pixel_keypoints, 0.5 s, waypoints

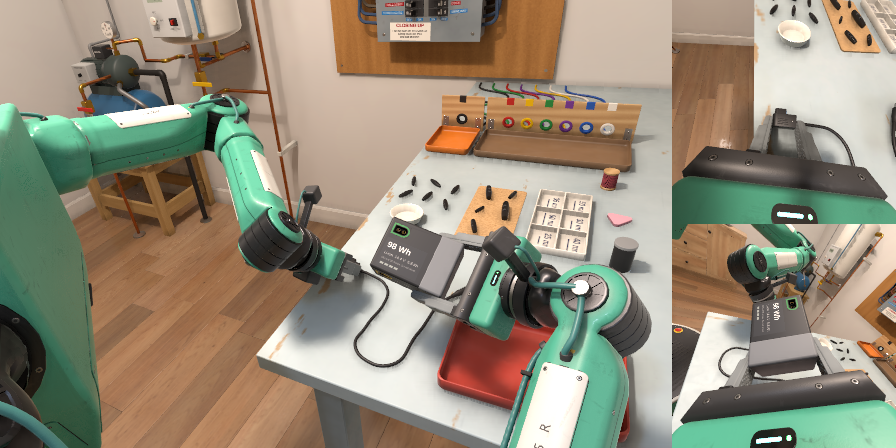R 132 59 605, -57 -12 81, 45 -87 19, 75. L 16 75 830, 53 25 81, 76 28 -58, 34. Camera 527, -10 -84 -54

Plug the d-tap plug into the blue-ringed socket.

R678596499584607500611522497 L466516481515548483497536478
